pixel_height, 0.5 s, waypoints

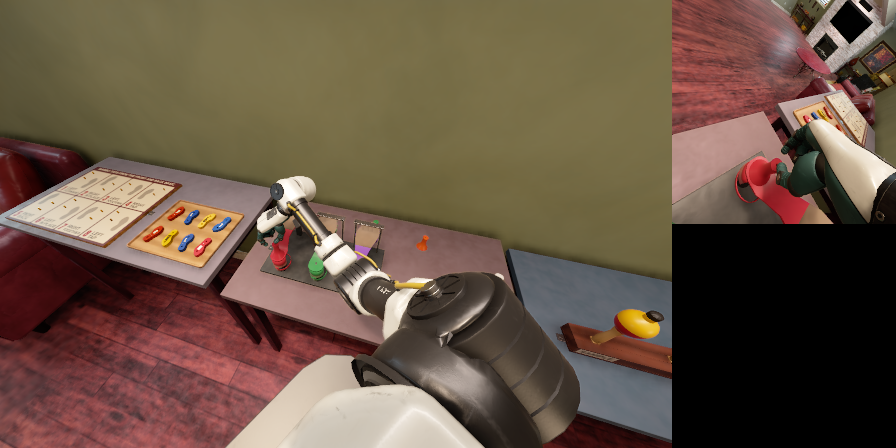R -207 599 490, -4 100 2, -97 -4 -24, 3, tips 15 41 118, 15 74 126, 7 44 74, -10 40 66, -21 39 59. Base. Head -44 46. Camera 759, 0 72 69, 100 0 0

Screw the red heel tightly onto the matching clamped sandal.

R272241160500500500526t502476507i500501500m500500500r500500500l500500500 B500499499 E500500
